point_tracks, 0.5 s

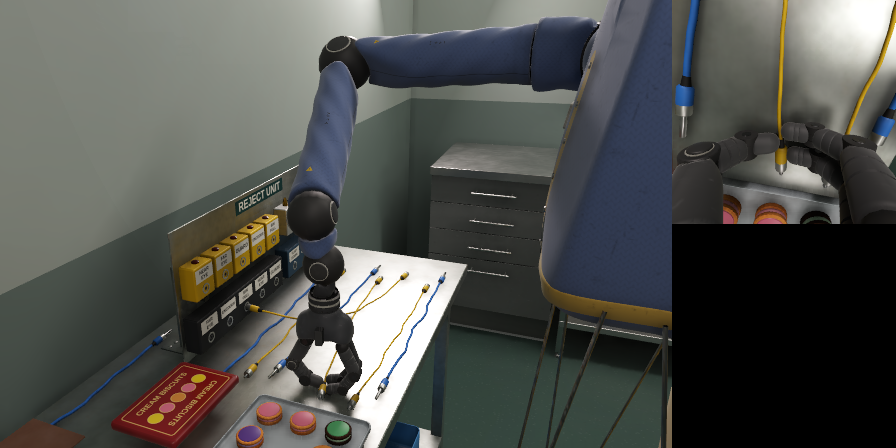R -19 323 1114, 1 95 32, 97 6 -22, 4, tips 0 -17 158, 15 6 159, -15 14 160. Base. Camera 689, -2 -94 -35
0: (324.0, 332.7, 1.076)
1: (319.3, 385.6, 1.117)
2: (331.1, 387.1, 1.112)
3: (0.000, -0.017, 0.158)
4: (0.015, 0.006, 0.159)
5: (-0.015, 0.014, 0.160)
base: (0.000, 0.000, 0.000)

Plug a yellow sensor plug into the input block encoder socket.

0: (323.7, 318.6, 1.065)
1: (320.1, 372.6, 1.106)
2: (330.0, 373.9, 1.102)
3: (0.000, -0.012, 0.156)
4: (0.015, 0.003, 0.158)
5: (-0.015, 0.009, 0.158)
base: (0.000, 0.000, -0.001)
